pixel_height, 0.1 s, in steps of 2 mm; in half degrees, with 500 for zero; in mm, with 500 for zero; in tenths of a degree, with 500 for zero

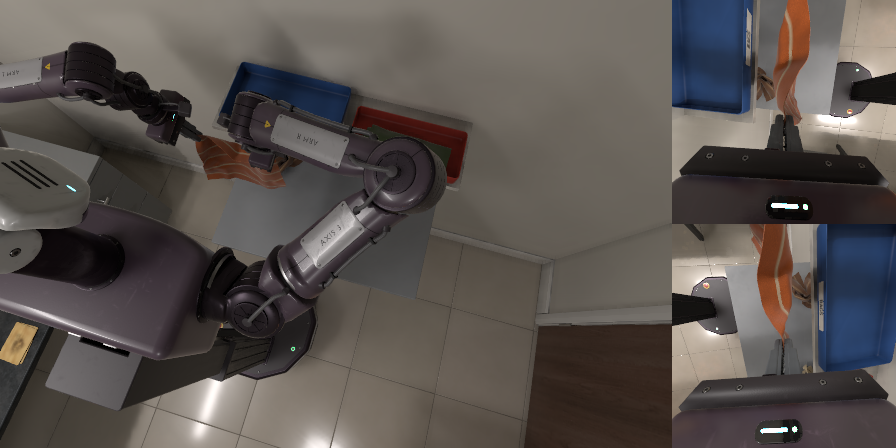R -158 804 409, -9 98 20, 27 -17 95, 2. L -348 803 463, 28 96 9, -27 17 -95, 2. Base. Camera 2041, 0 96 28, 100 0 0

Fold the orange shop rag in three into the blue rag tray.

R271154618500500500501 L195134619500500500501 B500500500
